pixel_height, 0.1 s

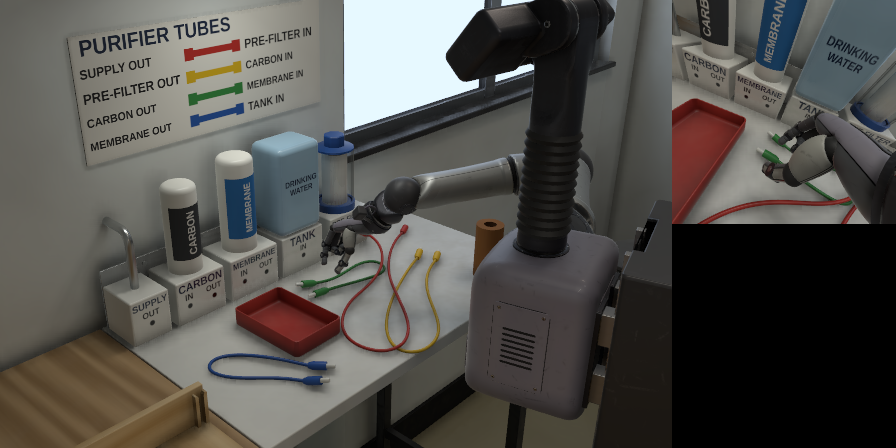R -15 685 1298, -37 88 -28, -59 1 81, 19, tips 13 18 104, 13 61 105, 5 37 62, -9 34 56. Base. Camera 767, 0 42 91, 100 1 0

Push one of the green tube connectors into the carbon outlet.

R334261067486498519499t500500500i500499500m500500500r500500499 B500500500
